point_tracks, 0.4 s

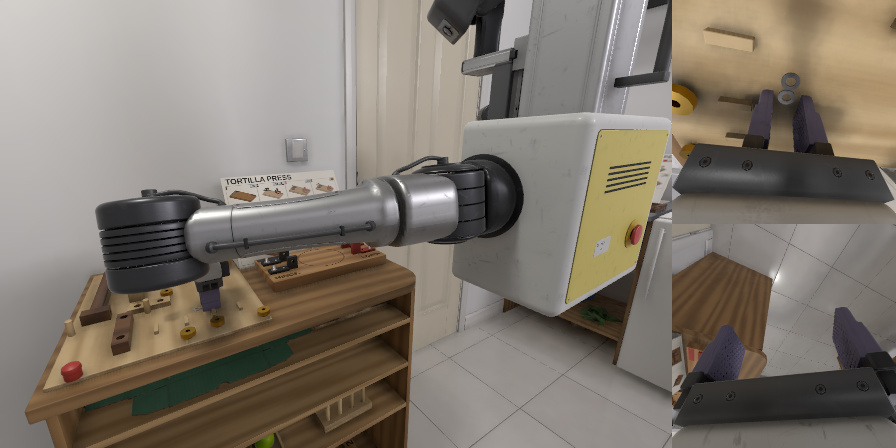R 512 -187 1035, 2 97 25, 91 9 -41, 94. L -290 178 699, 2 97 26, -51 -21 84, 24. Base. Camera 367, -2 -97 -26
0: (488.1, 131.8, 1.005)
1: (466.3, 168.1, 1.058)
2: (503.3, 168.5, 1.012)
10: (202.3, 251.2, 0.668)
11: (207.9, 296.1, 0.717)
12: (210.9, 304.2, 0.680)
base: (0.000, 0.000, 0.000)

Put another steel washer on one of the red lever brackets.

0: (488.2, 131.7, 1.004)
1: (466.4, 168.1, 1.058)
2: (503.4, 168.5, 1.012)
10: (202.4, 251.6, 0.668)
11: (208.1, 297.0, 0.715)
12: (210.7, 304.0, 0.683)
